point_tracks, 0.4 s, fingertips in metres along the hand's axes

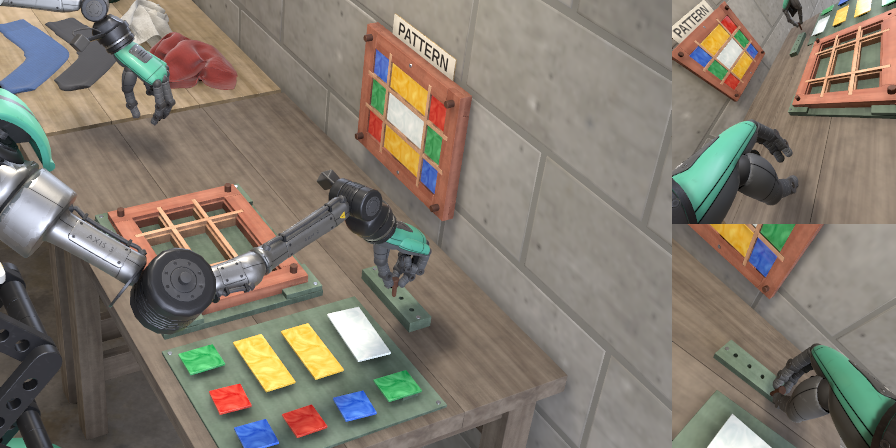R 96 89 1789, -6 82 56, 83 -27 48, 4, tips 15 36 124, 24 54 125, 6 56 125, -10 40 60, -21 39 54. L -365 -212 2108, -7 82 57, -95 -22 20, 26, tips 15 -26 125, 24 -67 126, 7 -67 125, -10 -40 66, -22 -39 59. Base. Camera 1159, 7 -82 -57
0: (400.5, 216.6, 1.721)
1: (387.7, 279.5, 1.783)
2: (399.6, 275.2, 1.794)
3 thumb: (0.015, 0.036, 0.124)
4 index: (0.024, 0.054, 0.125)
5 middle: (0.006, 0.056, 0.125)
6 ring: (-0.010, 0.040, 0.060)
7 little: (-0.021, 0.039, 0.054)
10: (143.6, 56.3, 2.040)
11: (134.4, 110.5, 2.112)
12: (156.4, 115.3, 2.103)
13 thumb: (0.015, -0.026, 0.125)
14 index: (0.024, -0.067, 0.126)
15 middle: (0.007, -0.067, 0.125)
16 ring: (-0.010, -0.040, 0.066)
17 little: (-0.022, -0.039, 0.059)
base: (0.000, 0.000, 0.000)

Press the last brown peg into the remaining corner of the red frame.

0: (339.2, 214.5, 1.707)
1: (330.4, 278.4, 1.768)
2: (338.5, 273.2, 1.781)
3 thumb: (0.016, 0.046, 0.121)
4 index: (0.023, 0.050, 0.124)
5 middle: (0.006, 0.050, 0.122)
6 ring: (-0.010, 0.041, 0.057)
7 little: (-0.021, 0.040, 0.052)
10: (143.5, 56.5, 2.039)
11: (134.2, 110.6, 2.112)
12: (156.3, 115.4, 2.103)
13 thumb: (0.014, -0.026, 0.125)
14 index: (0.024, -0.068, 0.126)
16 ring: (-0.010, -0.041, 0.065)
17 little: (-0.022, -0.040, 0.059)
